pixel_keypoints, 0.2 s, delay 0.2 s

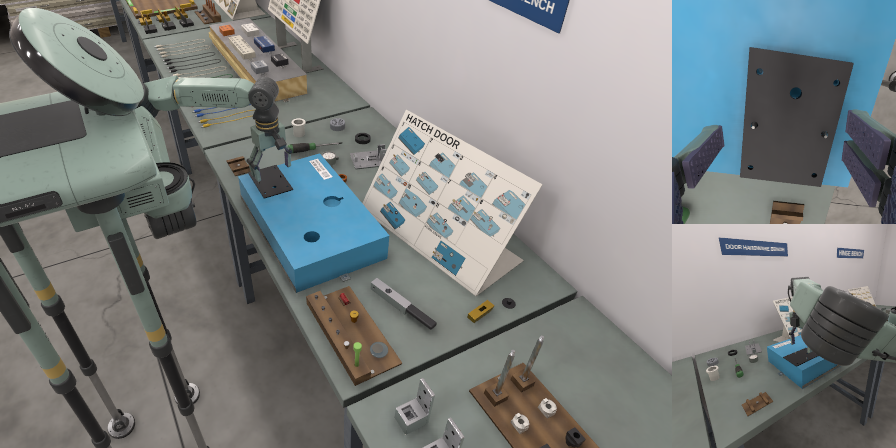R -191 -164 1535, 1 75 67, -83 38 -42, 96. Base. Camera 1042, 0 -74 -67

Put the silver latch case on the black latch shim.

R439354520448396519435415519 B500500500
